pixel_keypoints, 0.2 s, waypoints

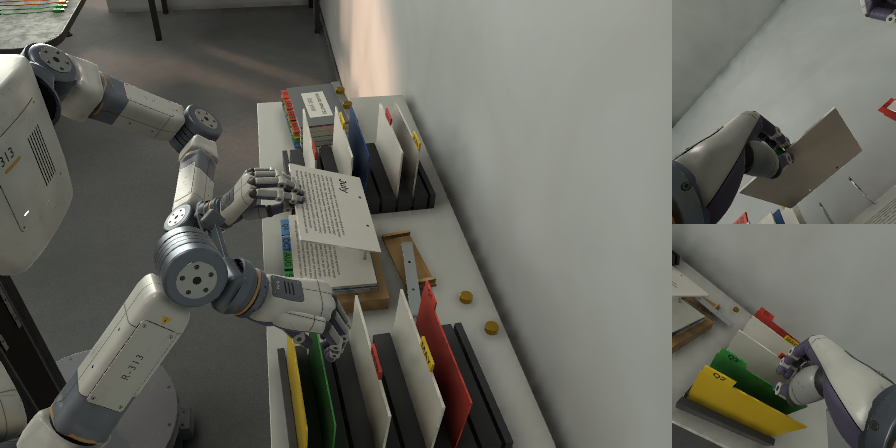R -27 152 769, 17 73 67, 97 -24 2, 10, tips 15 35 124, 21 59 125, 4 59 125, -13 60 121, -28 62 109. L -71 -43 1030, 99 0 16, -12 61 79, 0, tips 16 -41 124, 22 -54 126, 4 -52 125, -12 -50 121, -27 -52 109. Base. Camera 818, 0 -76 -65

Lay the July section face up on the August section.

R460579500466673500492663500t500500500i500500500m500500500l500500500 L392463501459469501460458501t501464479i497522489m500506497r501505497l501501500 B500500500
